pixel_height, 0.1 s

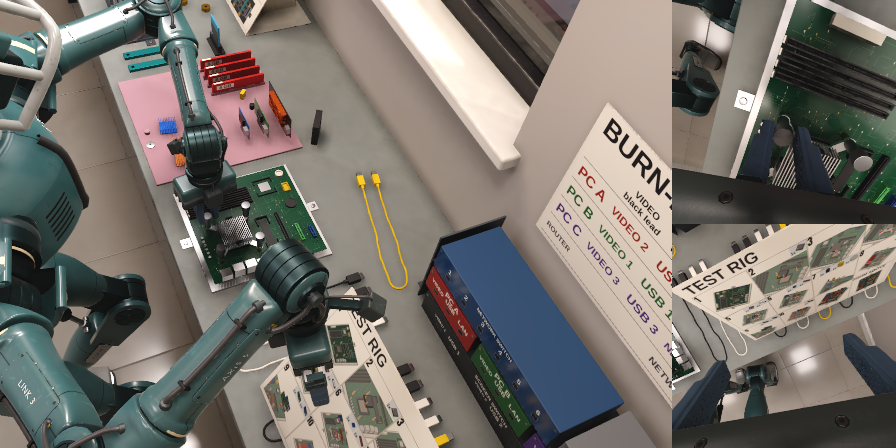R 54 807 382, 17 98 4, 22 0 -98, 110. L -142 1104 819, 0 100 0, 85 0 53, 20. Base. Camera 1170, 9 80 59, 99 -11 0

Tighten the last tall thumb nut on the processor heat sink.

R310354362 L207214066500500500506 B500500500
